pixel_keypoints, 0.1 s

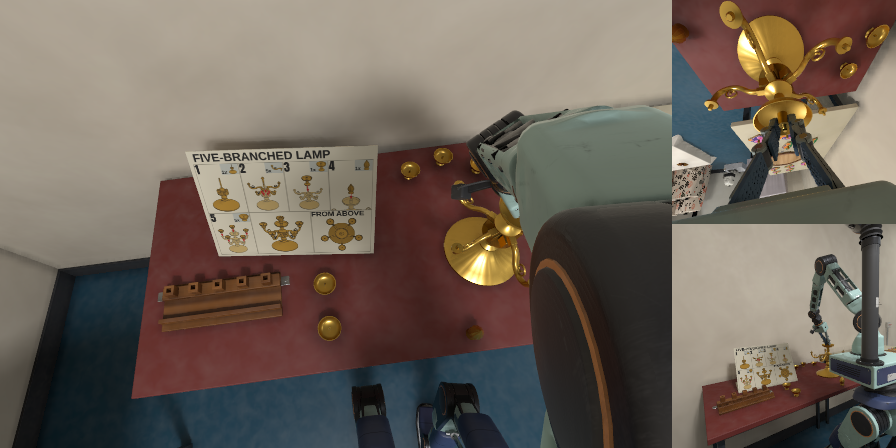R 366 -36 614, 57 20 80, -28 -86 42, 16. Base. Camera 814, -4 -42 -90

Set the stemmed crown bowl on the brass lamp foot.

R679444502689477507683465496 B500500500
